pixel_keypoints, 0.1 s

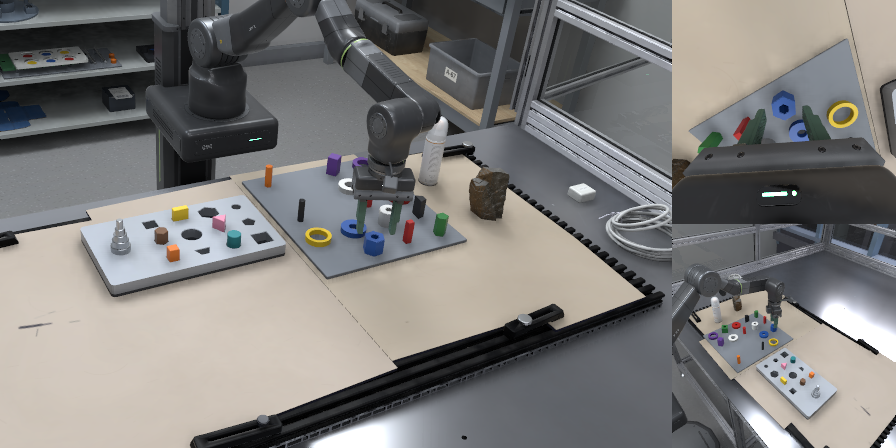R 78 5 1554, -10 84 54, -99 -3 -15, 52. Base. Camera 1732, 10 -84 -54

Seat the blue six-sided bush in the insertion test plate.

R546434506546513504530513508 B500500500
